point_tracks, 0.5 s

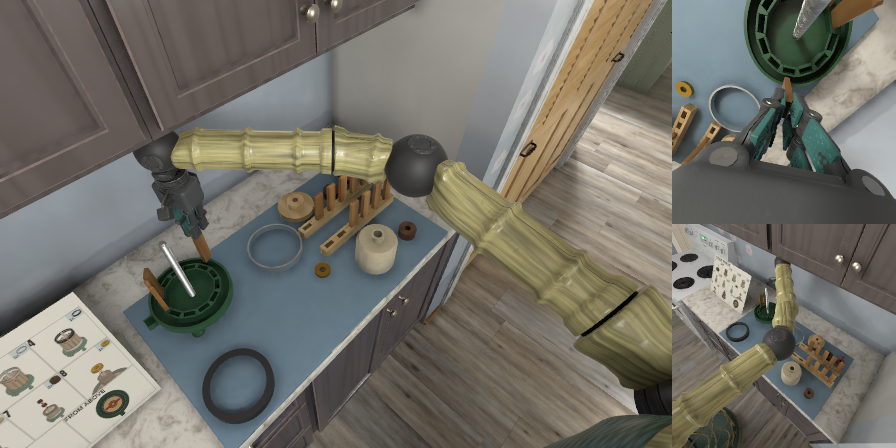R -328 4 897, 2 63 78, -93 -27 24, 9. Base. Camera 923, 0 -63 -78
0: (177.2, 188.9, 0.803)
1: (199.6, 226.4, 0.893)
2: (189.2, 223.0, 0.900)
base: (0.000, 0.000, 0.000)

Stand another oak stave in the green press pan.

0: (130.5, 206.9, 0.771)
1: (157.1, 242.7, 0.863)
2: (149.4, 240.5, 0.867)
